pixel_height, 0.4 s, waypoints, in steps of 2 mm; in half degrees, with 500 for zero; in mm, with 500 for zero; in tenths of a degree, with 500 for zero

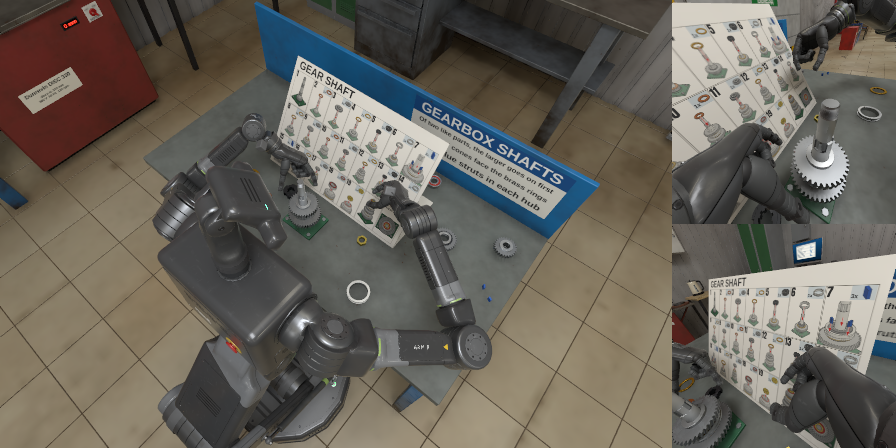R 99 953 647, -65 70 30, 42 1 91, 18, tips 15 24 124, 15 70 125, 6 44 74, -10 40 66, -22 39 59. L -127 1024 745, 8 87 -49, -99 0 -17, 68, tips 15 11 123, 15 -100 125, 6 -44 74, -10 -40 66, -21 -39 59. Base. Camera 1924, -1 86 51, 100 1 0

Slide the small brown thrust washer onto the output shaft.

R372196485500500500501t500500500i500500500m500500500r500500500l500501500 L271182428493500499476t500486501i500519487m500500499r500500500l500500500 B500500500
